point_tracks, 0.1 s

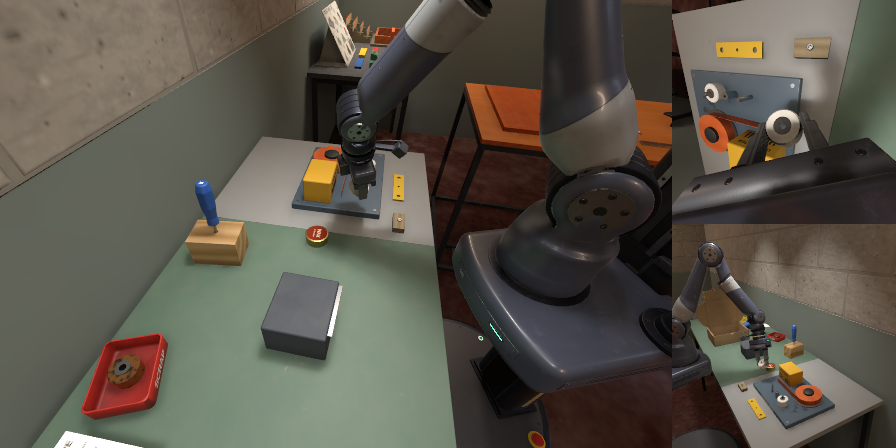R 59 -93 731, 10 43 90, 20 88 -44, 45. Base. Camera 534, 3 -73 -68
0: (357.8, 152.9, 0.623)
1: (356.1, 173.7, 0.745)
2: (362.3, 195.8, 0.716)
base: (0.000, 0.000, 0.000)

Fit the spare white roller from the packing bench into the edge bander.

0: (360.9, 155.7, 0.632)
1: (355.0, 170.5, 0.755)
2: (367.3, 189.3, 0.738)
